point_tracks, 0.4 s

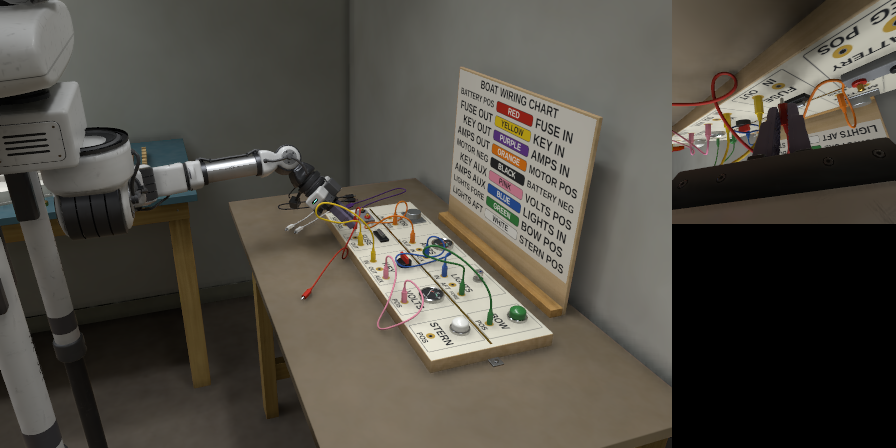R 38 -6 1459, 72 68 15, 22 -43 88, 11. Base. Camera 700, -1 -90 -43
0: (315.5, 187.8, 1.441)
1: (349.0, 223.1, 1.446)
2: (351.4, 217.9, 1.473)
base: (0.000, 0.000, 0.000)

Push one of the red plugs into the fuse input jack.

0: (315.8, 190.6, 1.443)
1: (349.7, 224.9, 1.452)
2: (351.2, 221.5, 1.470)
